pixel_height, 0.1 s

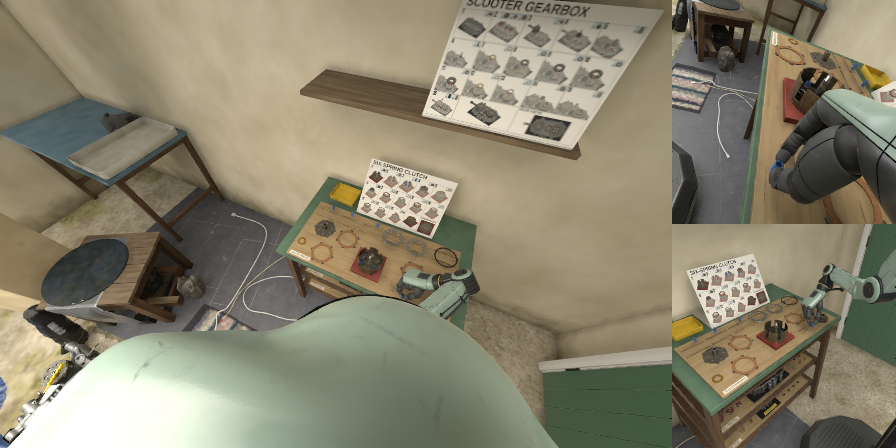R 287 922 309, -15 97 -16, -72 0 70, 0, tips 20 44 148, 22 71 150, 8 54 79, -13 50 70. Base. Camera 986, 0 81 59, 100 0 0

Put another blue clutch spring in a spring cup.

R399288080500495500501t501505499i501496499m500500500r500501499 B500500500
